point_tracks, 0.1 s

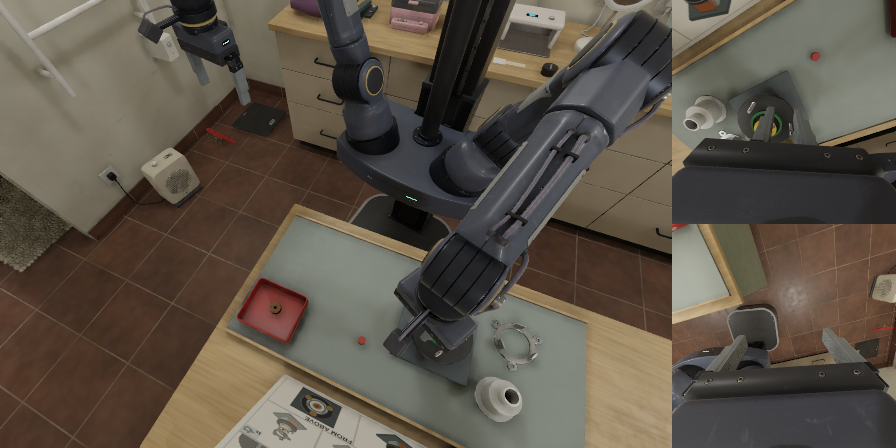R -234 -283 636, 2 53 85, -82 -47 32, 110. L 143 174 527, 2 53 85, -59 -68 44, 27. Base. Camera 662, -2 -53 -84
0: (199.7, 24.5, 0.535)
1: (245.2, 97.6, 0.615)
2: (201.0, 76.9, 0.657)
10: (436.0, 302.3, 0.425)
11: (408.7, 313.2, 0.537)
12: (428.2, 335.8, 0.516)
base: (0.000, 0.000, 0.000)

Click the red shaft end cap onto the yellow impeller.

0: (199.5, 24.5, 0.535)
1: (245.1, 97.6, 0.616)
2: (200.8, 77.0, 0.657)
10: (399.4, 307.8, 0.441)
11: (377.9, 319.4, 0.551)
12: (399.6, 337.5, 0.534)
